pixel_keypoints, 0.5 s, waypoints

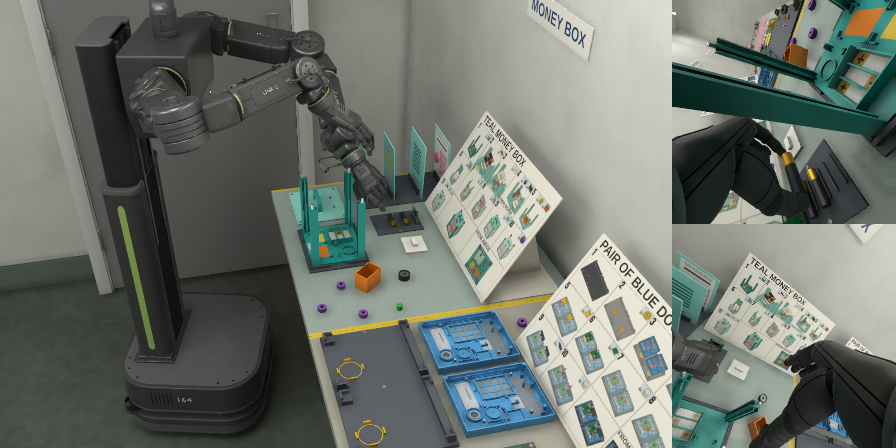R 25 -173 1618, 2 82 58, 100 2 -6, 81, tips 13 -10 103, 18 89 104, 3 90 105, -11 90 102, -24 88 86. L 110 -53 1846, 51 65 56, -28 -49 82, 31, tips 12 -8 104, 12 -66 105, 5 -38 53, -8 -34 48, -18 -34 43. Base. Camera 1092, -2 -82 -58

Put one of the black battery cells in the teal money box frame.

R510311500488383500533384500 L512348449531401448535410454t500483498i502515497m500500500r500500500l500499500 B500500500
